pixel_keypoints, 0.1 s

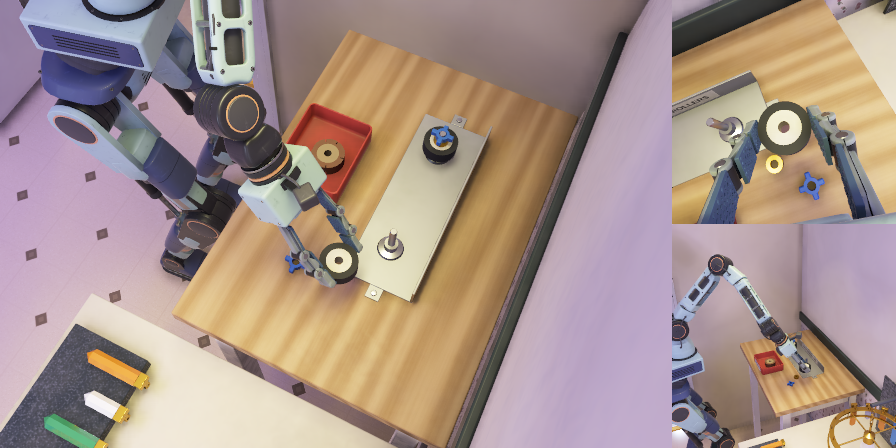R 0 48 965, 46 66 59, -57 73 -37, 56. Camera 985, 0 -44 -90

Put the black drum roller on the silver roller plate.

R486435502539491503516542506
